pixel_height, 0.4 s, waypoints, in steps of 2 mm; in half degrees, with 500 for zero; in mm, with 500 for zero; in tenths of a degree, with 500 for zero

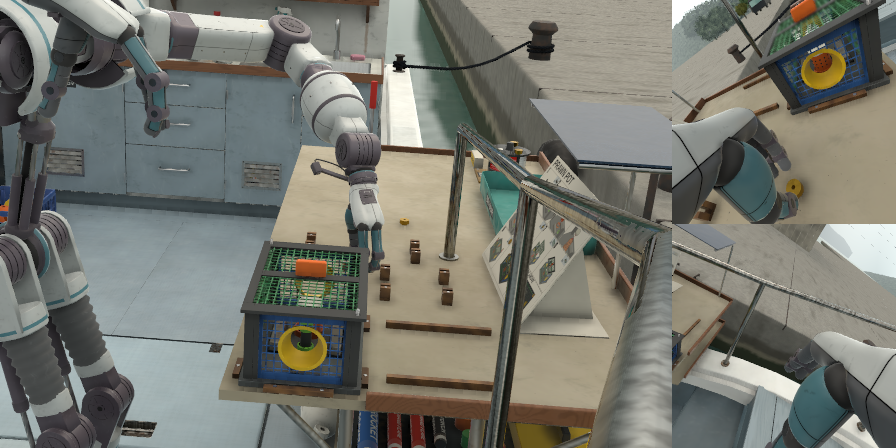R -264 243 1043, 0 100 0, 97 0 -25, 119, tips 21 -14 152, 30 130 154, 6 130 155. L 98 731 1833, 0 100 -1, -33 1 94, 31, tips 21 -32 153, 30 -83 155, 6 -84 154. Base. Camera 1659, 2 33 94, 100 -6 0

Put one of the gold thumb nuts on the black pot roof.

R101110708 L358271451501499500490t500495500i500505500m500505500 B500500500
